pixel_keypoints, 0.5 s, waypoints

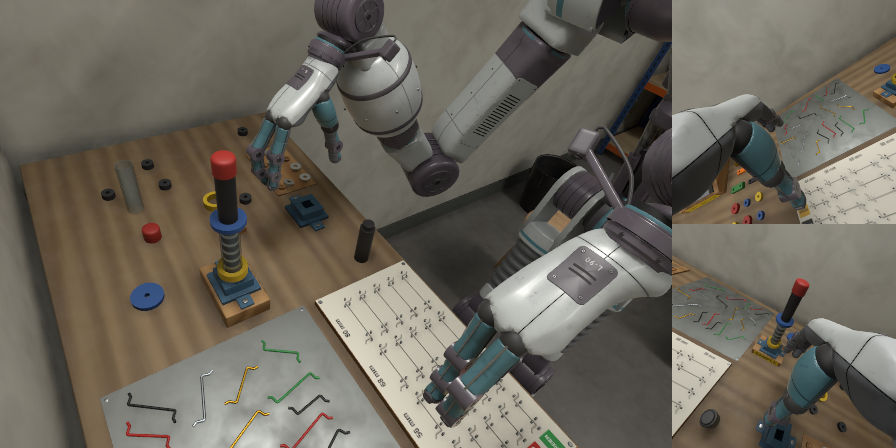R -55 -100 740, 2 79 62, -81 38 -45, 110, tips 22 -7 153, 30 123 155, 6 124 154. L 160 140 442, -11 71 69, 83 -32 46, 119, tips 21 13 152, 30 -130 154, 6 -130 154. Base. Camera 644, 11 -71 -69

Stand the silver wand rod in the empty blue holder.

R410316564458400512417433535t500521500i500480500m500479500 L706595502696659501606753501 B500500500
